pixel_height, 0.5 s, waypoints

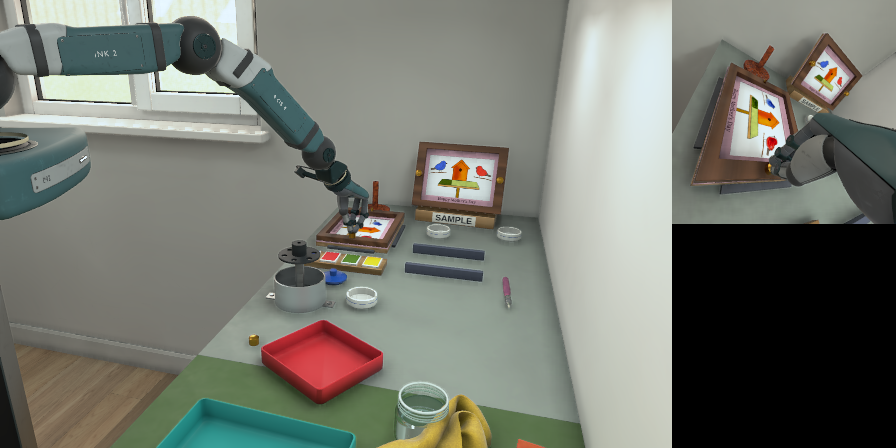R 43 451 1246, 1 100 1, 78 -1 63, 0, tips 15 41 124, 24 48 125, 6 47 124. Base. Camera 507, 0 34 94, 100 0 0

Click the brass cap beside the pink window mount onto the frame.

R351234036499500501500t501507498i499497498m500500500
